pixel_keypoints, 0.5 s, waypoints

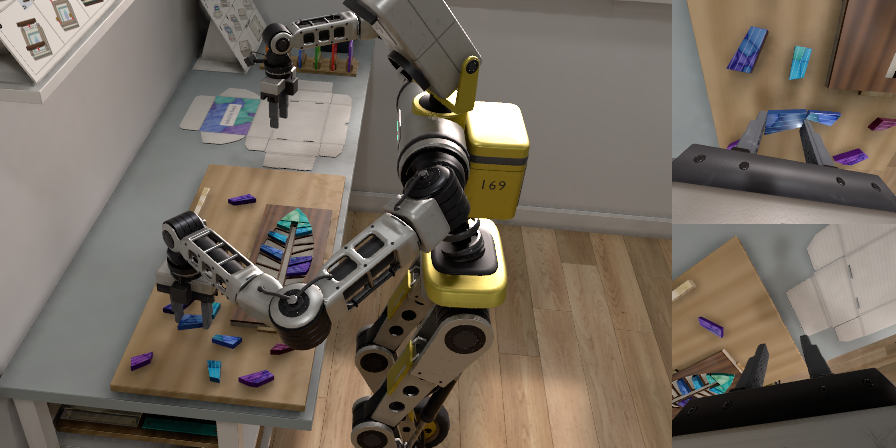R -142 -264 1888, -3 80 60, 34 -55 76, 45. L -273 181 1446, -3 80 60, 96 19 -20, 47. Base. Camera 1097, 3 -80 -60

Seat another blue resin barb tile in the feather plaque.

R442275500 L391525541398610529390581550 B500500500
